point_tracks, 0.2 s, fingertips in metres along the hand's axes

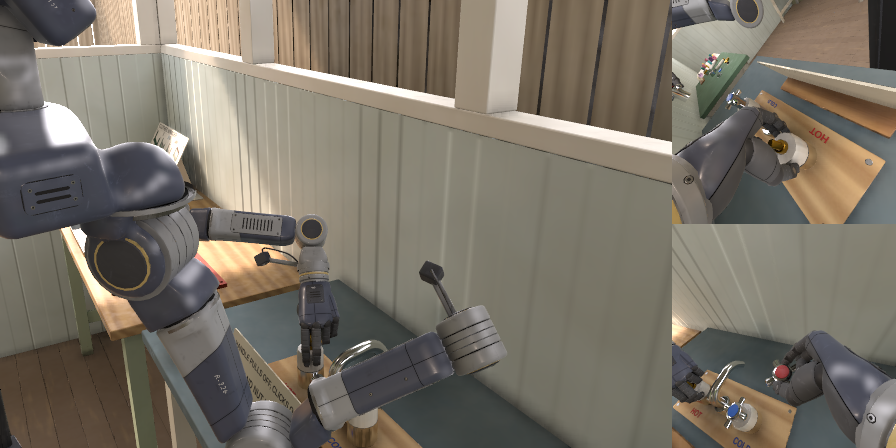R 160 198 953, -42 46 78, 80 -21 56, 12, tips 13 28 124, 15 64 125, 6 45 62, -10 43 55, -22 42 51. L -51 253 1198, 1 94 35, -12 -35 93, 45, tips 16 -17 124, 24 -77 125, 6 -77 125, -10 -42 56, -22 -42 51. Base. Camera 740, 0 -94 -35
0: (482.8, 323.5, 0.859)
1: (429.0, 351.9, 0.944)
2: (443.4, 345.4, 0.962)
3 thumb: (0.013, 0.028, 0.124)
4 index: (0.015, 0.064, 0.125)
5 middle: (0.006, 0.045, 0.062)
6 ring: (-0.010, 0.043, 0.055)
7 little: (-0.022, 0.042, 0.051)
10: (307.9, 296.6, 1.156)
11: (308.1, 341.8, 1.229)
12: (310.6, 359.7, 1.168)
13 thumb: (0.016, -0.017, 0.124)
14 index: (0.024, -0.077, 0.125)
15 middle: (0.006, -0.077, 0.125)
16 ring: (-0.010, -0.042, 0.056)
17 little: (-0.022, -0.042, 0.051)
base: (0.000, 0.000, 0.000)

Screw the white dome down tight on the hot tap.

0: (483.2, 323.5, 0.859)
1: (432.0, 350.7, 0.947)
2: (441.1, 346.5, 0.959)
3 thumb: (0.018, 0.066, 0.107)
4 index: (0.023, 0.027, 0.105)
6 ring: (-0.010, 0.042, 0.055)
7 little: (-0.021, 0.042, 0.051)
10: (308.1, 296.7, 1.155)
11: (312.7, 344.0, 1.220)
12: (305.4, 357.5, 1.175)
13 thumb: (0.016, -0.026, 0.123)
14 index: (0.024, -0.072, 0.124)
15 middle: (0.006, -0.072, 0.124)
16 ring: (-0.011, -0.043, 0.056)
17 little: (-0.021, -0.041, 0.051)
